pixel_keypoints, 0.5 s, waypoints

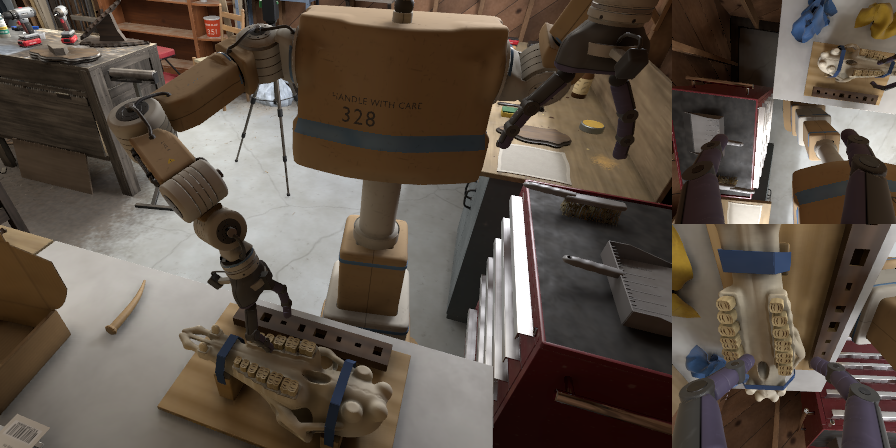R -110 195 741, 32 81 49, 31 -58 76, 64, tips 0 -42 146, 0 38 146. L 302 -107 523, -3 78 62, -99 -11 10, 126, tips 0 75 146, 0 -74 147. Base. Camera 806, 3 -78 -62

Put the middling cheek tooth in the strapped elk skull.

R404501514423599517440557510t500503500i500499500 L765237501 B500500500
